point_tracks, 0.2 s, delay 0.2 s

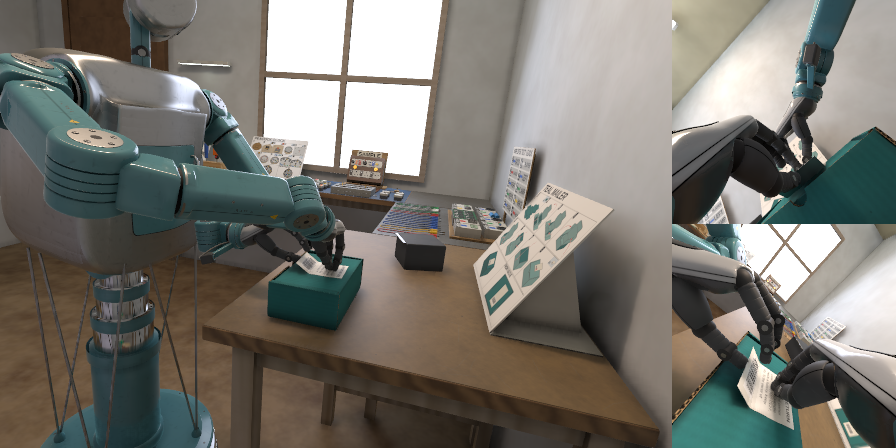R -13 85 791, 6 86 50, 43 -47 77, 0, tips 14 48 122, 22 51 126, 5 50 124. L -72 58 804, 81 58 -9, -53 79 32, 17, tips 15 -30 124, 21 -62 125, 4 -63 125. Base. Camera 1152, 8 -97 -23
0: (324.6, 213.0, 0.731)
1: (326.6, 266.9, 0.784)
2: (330.9, 261.5, 0.799)
3: (0.014, 0.048, 0.122)
4: (0.022, 0.051, 0.126)
5: (0.005, 0.050, 0.124)
10: (255.0, 217.3, 0.815)
11: (296.0, 257.3, 0.810)
12: (304.9, 243.7, 0.798)
13: (0.015, -0.030, 0.124)
14: (0.021, -0.062, 0.125)
15: (0.004, -0.063, 0.125)
base: (0.000, 0.000, 0.000)

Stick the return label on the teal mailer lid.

0: (324.7, 215.7, 0.732)
1: (326.3, 269.5, 0.784)
2: (330.7, 264.1, 0.799)
3: (0.019, 0.071, 0.111)
4: (0.019, 0.031, 0.115)
5: (0.005, 0.041, 0.120)
10: (244.8, 212.8, 0.819)
11: (285.9, 252.1, 0.813)
12: (293.8, 239.7, 0.802)
13: (0.015, -0.034, 0.123)
14: (0.021, -0.063, 0.125)
15: (0.004, -0.063, 0.124)
